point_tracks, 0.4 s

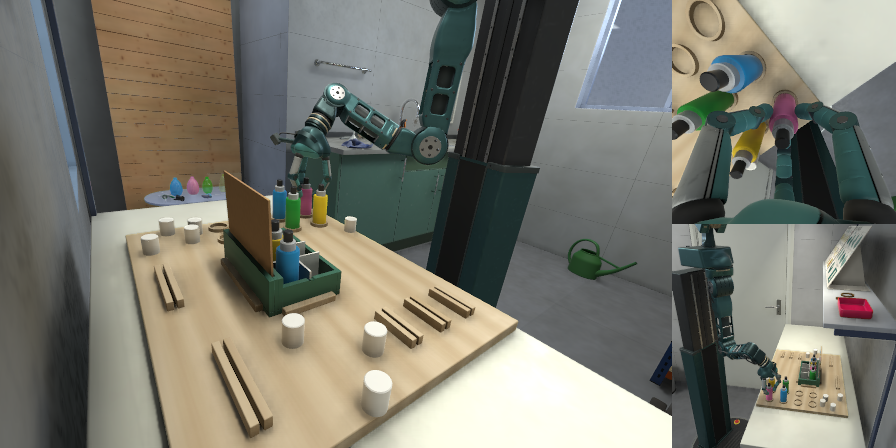R -78 -85 810, -14 94 32, 59 -18 79, 31, tips 0 -24 153, 20 12 153, -21 12 153. Base. Camera 1158, 8 -93 -35
0: (310.3, 143.3, 0.771)
1: (298.2, 191.3, 0.789)
2: (311.2, 189.3, 0.830)
3: (0.000, -0.024, 0.153)
4: (0.020, 0.012, 0.153)
5: (-0.021, 0.012, 0.153)
base: (0.000, 0.000, 0.000)

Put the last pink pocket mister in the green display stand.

0: (310.7, 129.9, 0.758)
1: (300.9, 178.7, 0.783)
2: (309.5, 177.8, 0.810)
3: (0.000, -0.008, 0.145)
4: (0.000, 0.001, 0.141)
5: (0.000, 0.000, 0.141)
